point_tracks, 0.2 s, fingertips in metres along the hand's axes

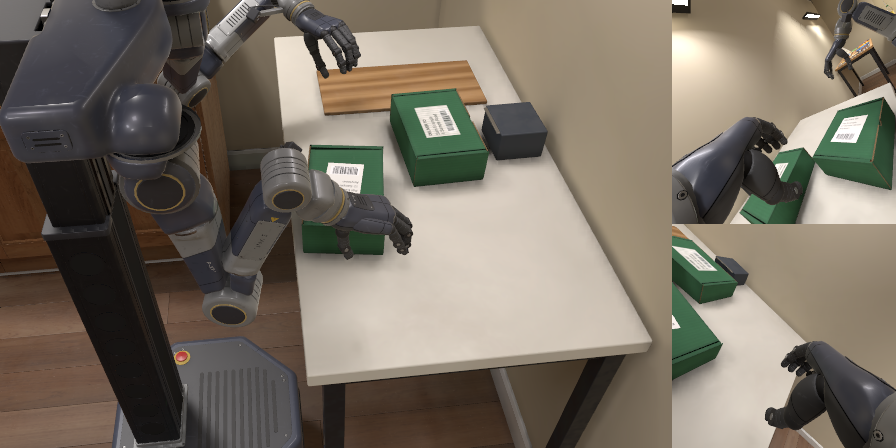R 59 33 1072, 12 67 74, 94 -31 12, 65, tips 15 7 124, 21 87 125, 4 87 125, -13 87 122, -27 88 110. L -3 -335 1422, 37 88 29, -55 -4 83, 60, tips 15 -9 124, 21 -84 126, 4 -84 125, -13 -85 122, -27 -86 110. Base. Camera 973, 0 -71 -71
0: (364.5, 191.9, 0.984)
1: (346.3, 251.6, 1.067)
2: (395.2, 235.3, 1.077)
3 thumb: (0.015, 0.007, 0.124)
4 index: (0.021, 0.087, 0.125)
5 middle: (0.004, 0.087, 0.125)
6 ring: (-0.013, 0.087, 0.122)
7 little: (-0.027, 0.088, 0.110)
10: (312.3, 14.6, 1.387)
11: (323.5, 71.3, 1.455)
12: (343.8, 65.5, 1.388)
13 thumb: (0.015, -0.009, 0.124)
14 index: (0.021, -0.084, 0.126)
15 middle: (0.004, -0.084, 0.125)
16 ring: (-0.013, -0.085, 0.122)
17 little: (-0.027, -0.086, 0.110)
base: (0.000, 0.000, 0.000)

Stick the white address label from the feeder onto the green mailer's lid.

0: (368.3, 203.3, 0.961)
1: (350.8, 263.8, 1.044)
2: (400.1, 245.7, 1.055)
6 ring: (-0.012, 0.087, 0.122)
7 little: (-0.027, 0.089, 0.110)
10: (312.4, 14.6, 1.387)
11: (323.6, 71.4, 1.455)
12: (343.9, 65.6, 1.388)
